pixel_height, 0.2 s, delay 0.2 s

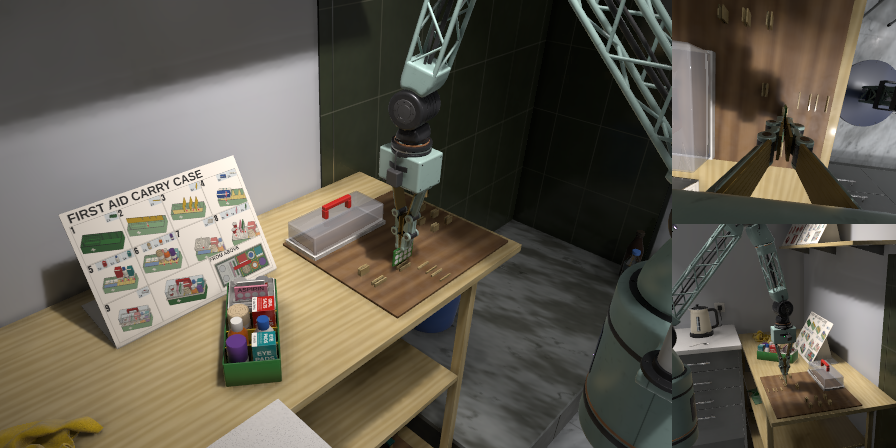R 162 753 1154, -1 100 0, 68 1 -73, 3. Camera 847, 0 52 85, 100 0 0

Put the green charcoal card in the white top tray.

R373237127499516499497
